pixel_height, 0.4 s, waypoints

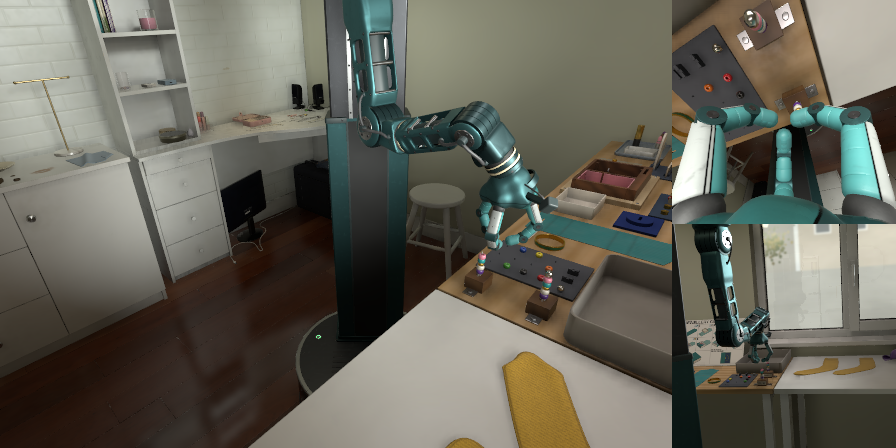R 301 398 664, 0 100 -1, -99 0 17, 17, tips 0 -17 136, 15 9 136, -14 8 136. Base. Camera 501, -2 45 89, 100 5 0

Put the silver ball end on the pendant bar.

R541253089501470500501t500500500i499500500m501500500 B500500500
